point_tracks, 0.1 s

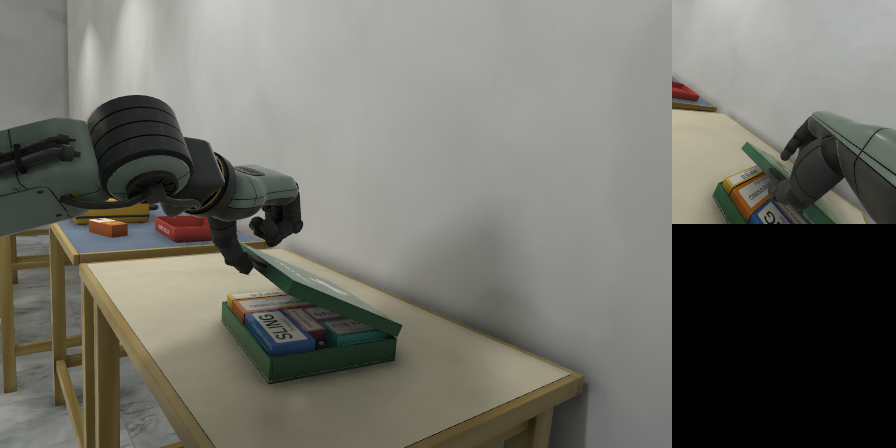R -102 33 624, 4 74 67, 53 -58 62, 21, tips 20 28 148, 20 84 150, 8 53 89, -13 48 80. Base. Camera 274, 7 -98 -16
0: (242.1, 173.8, 0.544)
1: (247.7, 257.4, 0.612)
2: (267.2, 238.2, 0.637)
3: (0.020, 0.028, 0.148)
4: (0.020, 0.084, 0.150)
5: (0.008, 0.053, 0.089)
6: (-0.013, 0.048, 0.080)
base: (0.000, 0.000, 0.000)

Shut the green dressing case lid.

0: (223.5, 214.0, 0.533)
1: (240.1, 283.0, 0.616)
2: (252.2, 268.8, 0.629)
3: (0.020, 0.040, 0.146)
4: (0.022, 0.071, 0.147)
5: (0.008, 0.053, 0.085)
6: (-0.013, 0.049, 0.076)
